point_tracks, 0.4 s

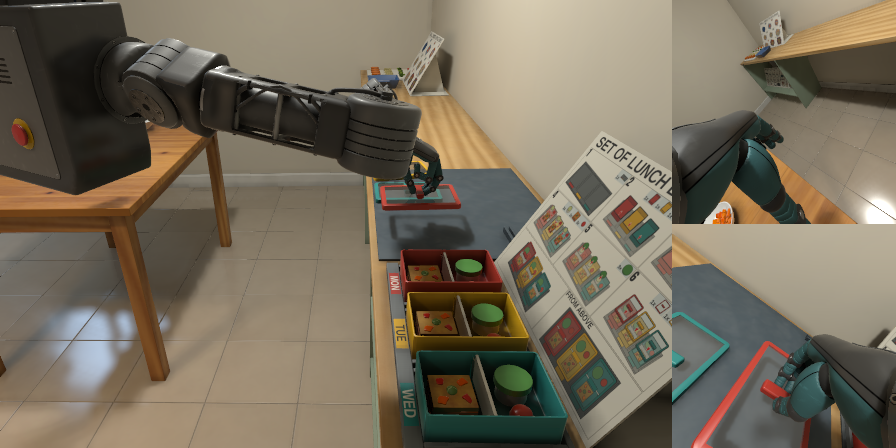R 181 -79 1057, 3 89 45, 100 -2 -4, 11, tips 15 37 124, 24 63 125, 6 63 125, -10 41 59. L -625 -347 1316, 3 90 44, -49 40 -77, 96, tips 15 12 123, 21 -106 124, 4 -106 125, -13 -107 122. Base. Camera 495, -3 -90 -44
0: (419.3, 134.4, 1.003)
1: (409.7, 187.4, 1.058)
2: (423.8, 187.1, 1.056)
3: (0.015, 0.037, 0.124)
4: (0.024, 0.063, 0.125)
5: (0.006, 0.063, 0.125)
6: (-0.010, 0.041, 0.059)
10: (97.9, 51.4, 1.263)
11: (90.0, 101.5, 1.271)
12: (126.1, 93.3, 1.361)
13: (0.015, 0.012, 0.123)
14: (0.021, -0.106, 0.124)
15: (0.004, -0.106, 0.125)
16: (-0.013, -0.107, 0.122)
base: (0.000, 0.000, 0.000)

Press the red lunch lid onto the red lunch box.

0: (430.5, 142.8, 0.913)
1: (422.0, 200.2, 0.967)
2: (431.9, 200.0, 0.966)
3: (0.017, 0.054, 0.119)
4: (0.023, 0.056, 0.122)
5: (0.006, 0.055, 0.122)
6: (-0.010, 0.042, 0.056)
10: (97.9, 51.6, 1.263)
11: (90.0, 101.8, 1.271)
12: (126.2, 93.5, 1.361)
